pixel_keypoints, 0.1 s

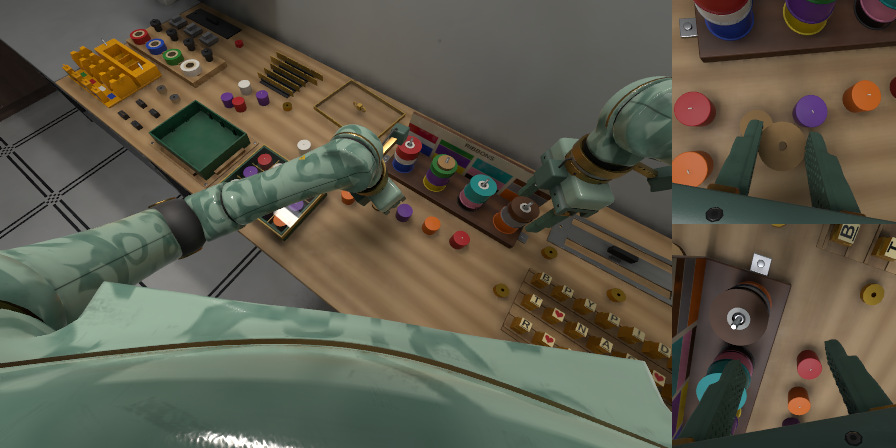R 357 -28 485, -1 44 90, -13 89 -44, 65. L 109 -61 561, 42 14 90, 54 76 -37, 35. Base. Camera 568, 0 -43 -90

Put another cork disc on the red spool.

R748413500 L546394491566432502550411494 B500500500
